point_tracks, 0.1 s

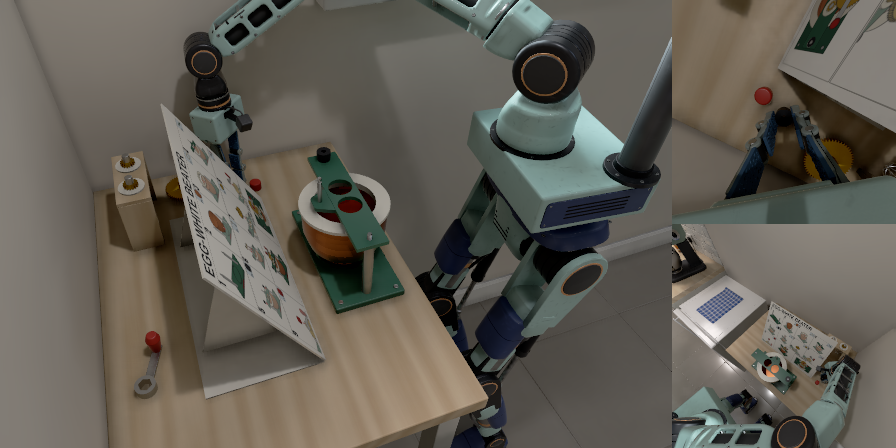R -219 -96 1166, 8 75 66, -43 62 -65, 25. Base. Camera 758, 0 -72 -69
0: (221.0, 130.4, 1.087)
1: (238.8, 172.6, 1.181)
2: (227.3, 184.4, 1.151)
base: (0.000, 0.000, 0.000)

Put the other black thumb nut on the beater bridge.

0: (221.0, 130.3, 1.088)
1: (235.7, 175.7, 1.173)
2: (230.4, 181.0, 1.160)
